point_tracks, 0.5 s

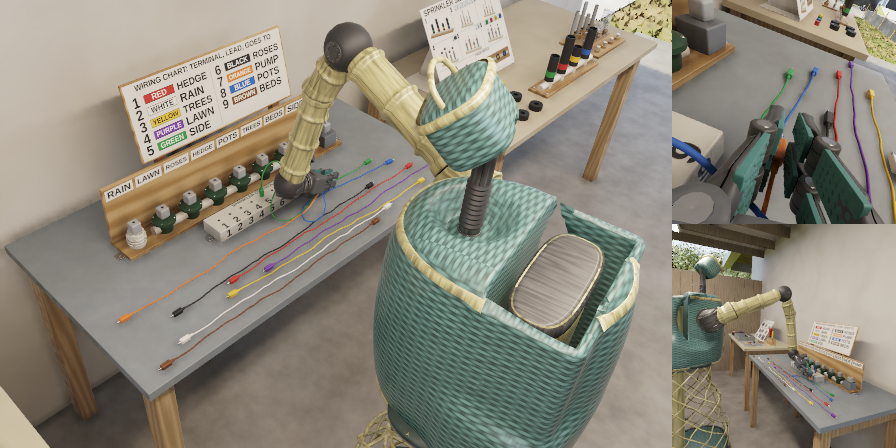R -19 -142 2140, 50 -13 86, 82 40 -41, 12. Base. Camera 1355, 5 -76 -65
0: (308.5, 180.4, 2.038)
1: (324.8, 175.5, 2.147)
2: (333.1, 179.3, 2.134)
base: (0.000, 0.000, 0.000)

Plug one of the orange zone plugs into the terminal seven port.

0: (311.3, 156.3, 1.990)
1: (319.7, 163.2, 2.108)
2: (325.6, 164.9, 2.102)
